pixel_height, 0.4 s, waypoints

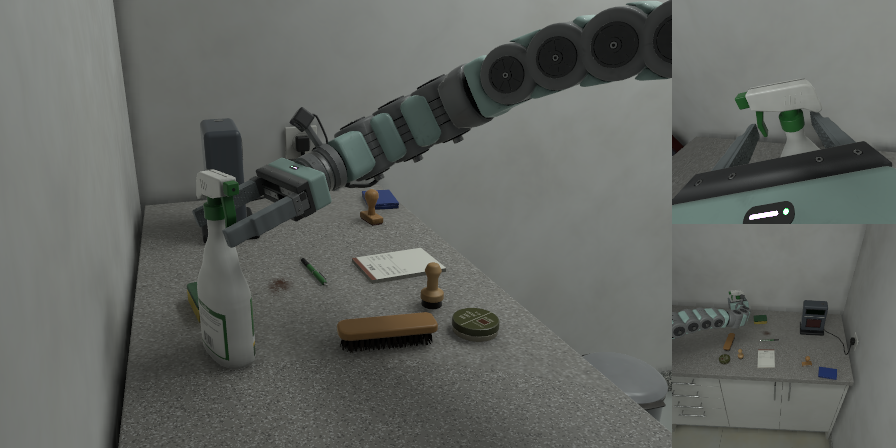R -157 270 738, -79 26 -56, -58 0 82, 84. Base. Camera 471, -1 34 94, 100 1 0

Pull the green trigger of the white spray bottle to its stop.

R211225202500501500500 B500500500
